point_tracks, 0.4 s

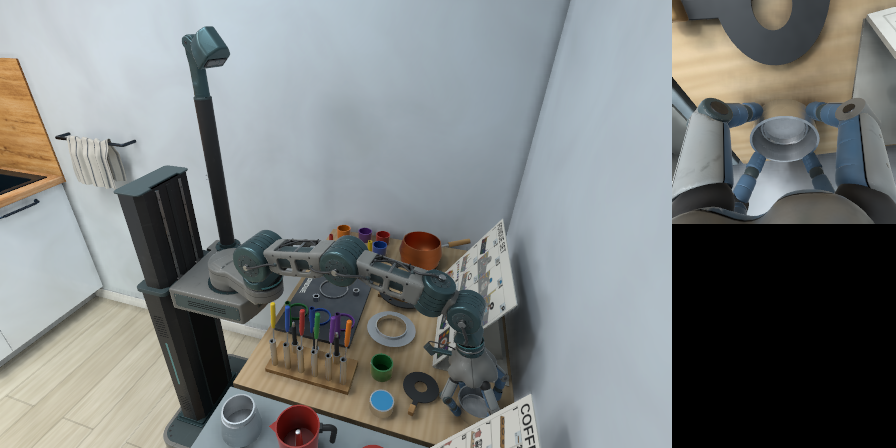R 331 420 860, 22 91 36, 95 -28 14, 82, tips 0 -50 157, 51 0 157, 0 51 158, -51 0 157. Base. Camera 1671, 0 -87 -49
0: (471.0, 361.7, 0.817)
1: (455.6, 408.4, 0.853)
2: (494.3, 393.2, 0.868)
3: (0.000, -0.050, 0.157)
4: (0.051, 0.000, 0.157)
5: (0.000, 0.051, 0.158)
6: (-0.051, 0.000, 0.157)
base: (0.000, 0.000, 0.000)

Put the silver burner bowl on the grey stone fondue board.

0: (468.4, 357.0, 0.810)
1: (456.1, 403.2, 0.847)
2: (489.3, 390.1, 0.859)
3: (0.000, -0.039, 0.155)
4: (0.032, 0.000, 0.154)
5: (0.000, 0.032, 0.154)
6: (-0.031, 0.000, 0.153)
